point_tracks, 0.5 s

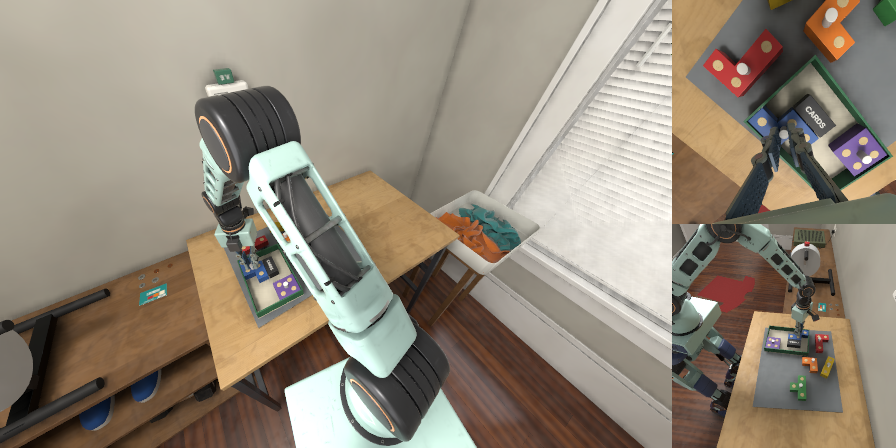R -289 133 761, 0 70 71, 100 -5 6, 14. Base. Camera 703, 0 -70 -71
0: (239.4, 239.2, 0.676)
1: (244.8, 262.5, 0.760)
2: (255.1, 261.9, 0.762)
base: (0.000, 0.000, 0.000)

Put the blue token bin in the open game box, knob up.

0: (239.7, 239.2, 0.676)
1: (243.5, 262.7, 0.760)
2: (256.8, 261.9, 0.762)
